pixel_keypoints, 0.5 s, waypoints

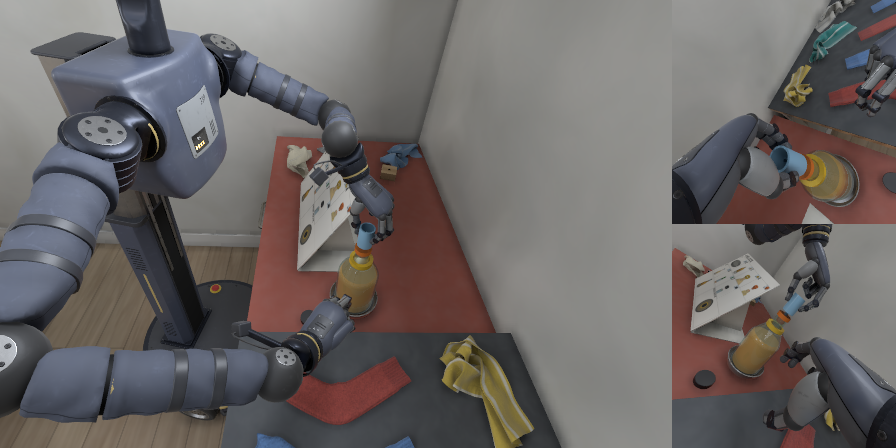R -12 209 710, 15 42 89, 52 -80 29, 73, tips 15 3 124, 24 90 126, 6 91 125, -10 40 66, -21 40 59. L 71 23 785, -8 72 69, -84 -42 34, 27, tips 15 -23 124, 22 -66 125, 5 -65 125, -10 -43 56, -22 -42 51. Base. Camera 1572, 8 -72 -69

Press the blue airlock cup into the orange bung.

R482634500482679501504623499t500500500i500500500m500501500l499500500 L538455505523512501536520508t503456480i498523491m500521489r500501500l500500500 B500500500
